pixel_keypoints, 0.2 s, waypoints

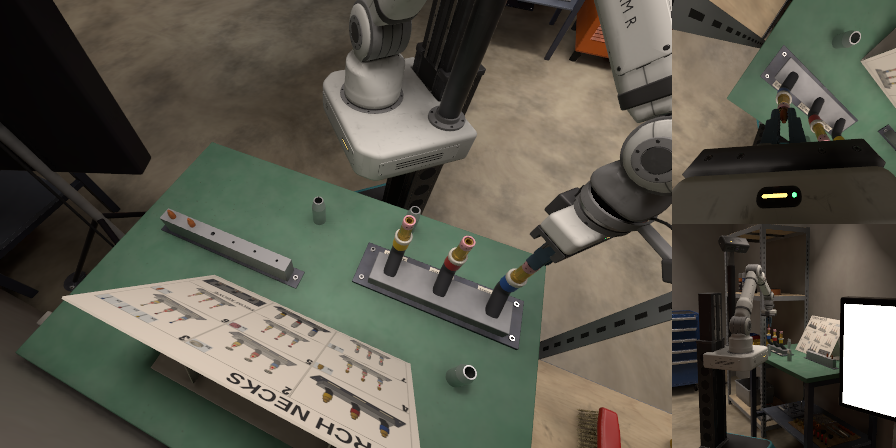R 307 52 464, -2 53 85, -92 32 -22, 11. Base. Camera 609, 1 -54 -84

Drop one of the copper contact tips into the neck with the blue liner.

R759488513706549507696555512 B500500500
